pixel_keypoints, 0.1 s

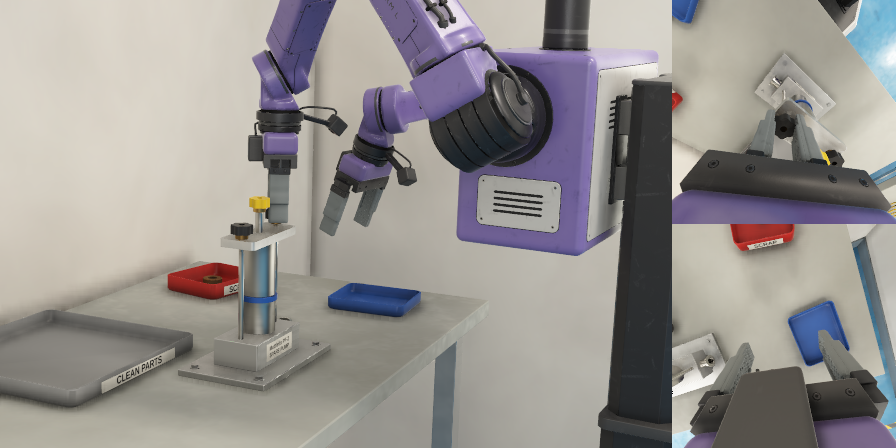R 18 -4 1909, -31 87 37, 56 -15 81, 94. L -87 -17 1672, -3 98 19, 10 19 -98, 26. Base. Camera 1348, 3 -98 -19

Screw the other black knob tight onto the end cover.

R532401500 L443364498438486508445482491 B500500500
